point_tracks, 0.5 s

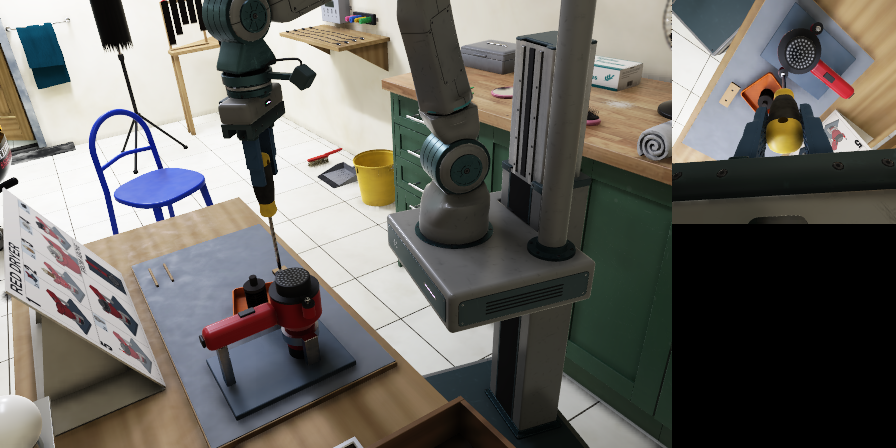R -107 -77 818, 10 87 48, -31 48 -82, 31. Base. Camera 647, -9 -87 -48
0: (249.5, 92.1, 0.761)
1: (270.3, 164.6, 0.839)
2: (255.9, 178.5, 0.798)
base: (0.000, 0.000, 0.000)

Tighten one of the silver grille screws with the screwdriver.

0: (250.1, 92.1, 0.763)
1: (253.8, 168.7, 0.832)
2: (273.5, 173.7, 0.808)
